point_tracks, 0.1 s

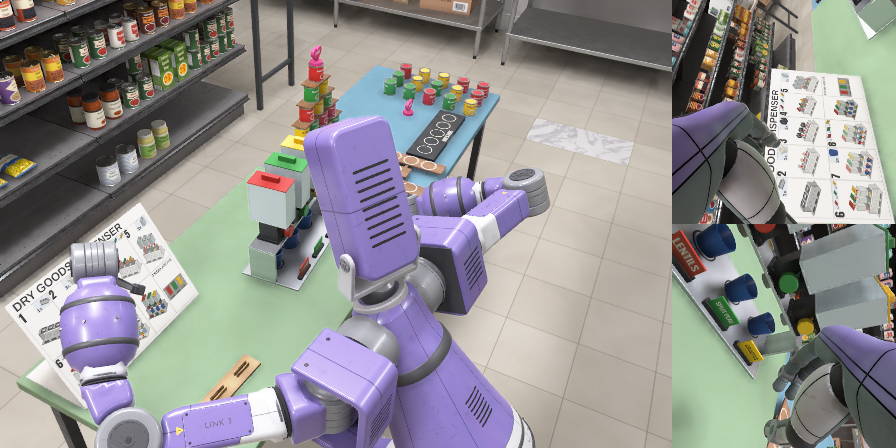R 113 -12 1761, 17 27 95, -87 -41 27, 28, tips 15 25 124, 24 68 125, 7 68 125, -10 40 66. L -470 138 1209, -44 71 55, 5 64 -77, 71, tips 15 12 123, 15 -104 124, 6 -44 74, -10 -40 66. Base. Camera 1248, 3 -78 -63
0: (369.9, 206.4, 1.647)
1: (382.7, 222.3, 1.755)
2: (367.5, 215.4, 1.768)
3: (0.015, 0.025, 0.124)
4: (0.024, 0.068, 0.125)
5: (0.007, 0.068, 0.125)
6: (-0.010, 0.040, 0.066)
10: (107.0, 252.2, 1.142)
11: (86.2, 311.9, 1.174)
12: (98.0, 277.9, 1.244)
13: (0.015, 0.012, 0.123)
14: (0.015, -0.104, 0.124)
15: (0.006, -0.044, 0.074)
16: (-0.010, -0.040, 0.066)
base: (0.000, 0.000, 0.000)

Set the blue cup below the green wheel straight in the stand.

0: (369.8, 206.4, 1.648)
1: (382.6, 222.2, 1.755)
2: (367.4, 215.3, 1.768)
5: (0.007, 0.069, 0.125)
6: (-0.010, 0.041, 0.066)
10: (106.9, 252.2, 1.142)
11: (86.0, 311.8, 1.174)
12: (97.9, 277.9, 1.244)
14: (0.015, -0.105, 0.124)
16: (-0.010, -0.040, 0.065)
base: (0.016, -0.019, -0.095)
